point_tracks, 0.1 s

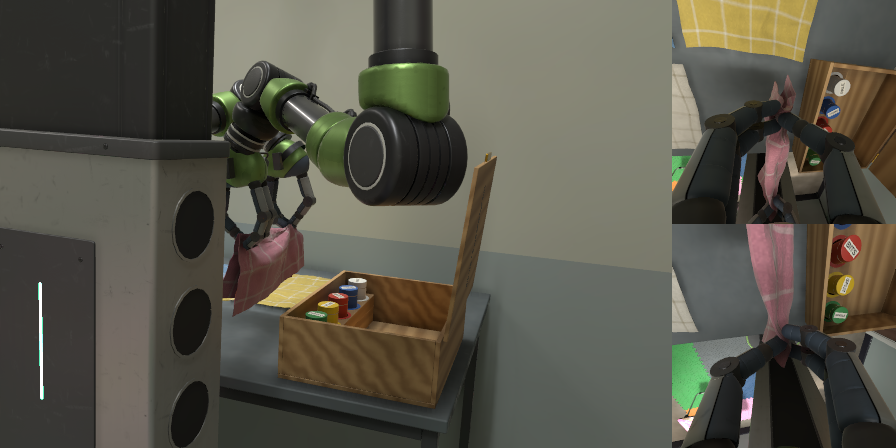R -142 26 968, 9 99 14, 95 -4 -31, 0, tips 0 -5 141, 12 6 144, -12 6 144. L -83 -3 1146, 10 99 13, 95 -5 -31, 0, tips 0 2 141, 12 -12 144, -12 -9 144. Base. Camera 1200, 5 -98 -18
0: (237.3, 163.6, 0.952)
1: (240.1, 239.4, 0.971)
2: (251.5, 239.0, 0.965)
3: (0.000, -0.005, 0.141)
4: (0.012, 0.006, 0.144)
5: (-0.012, 0.006, 0.144)
10: (283.8, 157.5, 1.130)
11: (295.6, 221.1, 1.143)
12: (285.7, 221.6, 1.149)
13: (0.000, 0.002, 0.141)
14: (0.012, -0.012, 0.144)
15: (-0.012, -0.009, 0.144)
base: (0.000, 0.000, 0.000)

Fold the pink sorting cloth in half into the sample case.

0: (247.7, 156.1, 0.944)
1: (253.5, 232.7, 0.962)
2: (264.9, 231.7, 0.956)
3: (0.000, 0.010, 0.133)
4: (0.012, -0.007, 0.138)
5: (-0.012, -0.006, 0.138)
10: (293.3, 150.7, 1.123)
11: (307.6, 214.3, 1.134)
12: (297.7, 215.4, 1.141)
13: (0.000, -0.012, 0.132)
14: (0.012, 0.003, 0.138)
15: (-0.012, 0.002, 0.139)
